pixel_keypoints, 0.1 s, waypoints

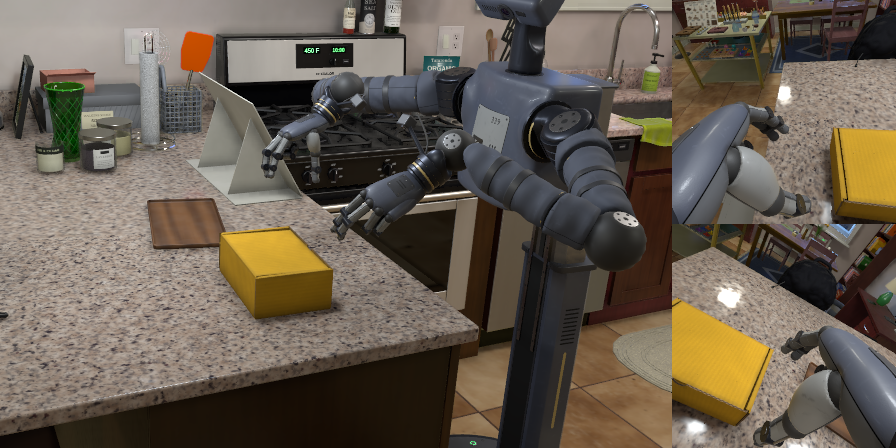R -91 -105 1785, -15 98 13, -89 -8 -44, 91, tips 15 -6 124, 24 99 125, 6 100 125, -10 40 66, -22 39 60. L 36 4 1511, -49 66 56, 66 -14 74, 75, tips 15 -1 125, 24 -92 125, 6 -92 125, -10 -40 66, -21 -39 59. Base. Camera 735, 6 -93 -35

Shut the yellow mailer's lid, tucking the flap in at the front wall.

done
